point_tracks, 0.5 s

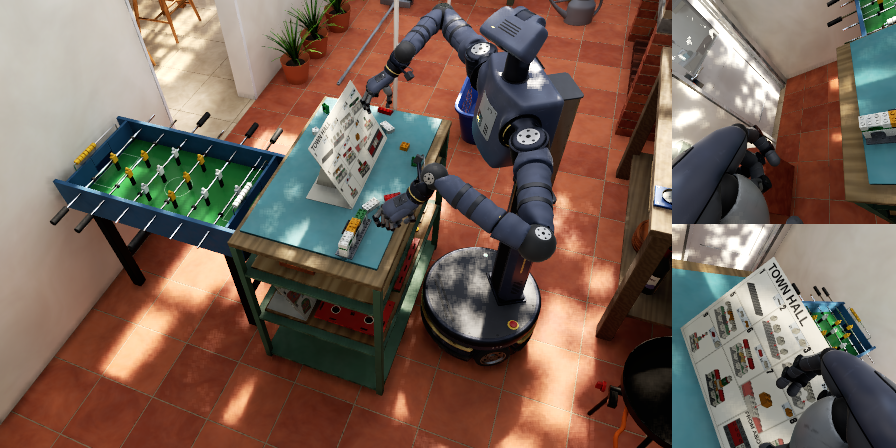R 155 -429 2034, 7 65 76, -97 24 -11, 57, tips 15 11 124, 24 83 126, 7 83 126, -10 40 66, -21 39 59. L 172 3 1636, 7 65 76, 99 -15 3, 35, tips 15 -12 111, 15 -81 112, 6 -43 74, -10 -40 66, -21 -39 59. Base. Camera 2437, -7 -65 -76
0: (376.6, 78.4, 1.944)
1: (387.2, 103.9, 2.038)
2: (367.2, 108.3, 2.030)
3: (0.015, 0.011, 0.124)
4: (0.024, 0.083, 0.126)
5: (0.007, 0.083, 0.126)
6: (-0.010, 0.040, 0.066)
7: (-0.021, 0.039, 0.059)
10: (393.6, 196.2, 1.545)
11: (402.5, 222.6, 1.636)
12: (384.0, 225.4, 1.635)
13: (0.015, -0.012, 0.111)
14: (0.015, -0.081, 0.112)
15: (0.006, -0.043, 0.074)
16: (-0.010, -0.040, 0.066)
17: (-0.021, -0.039, 0.059)
base: (0.000, 0.000, 0.000)

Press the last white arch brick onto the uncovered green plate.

0: (382.0, 66.3, 2.065)
1: (390.9, 89.8, 2.165)
2: (373.5, 96.1, 2.147)
5: (0.007, 0.083, 0.125)
7: (-0.021, 0.040, 0.059)
10: (393.6, 196.4, 1.545)
11: (402.6, 222.8, 1.636)
12: (384.0, 225.6, 1.635)
15: (0.006, -0.043, 0.073)
17: (-0.021, -0.039, 0.060)
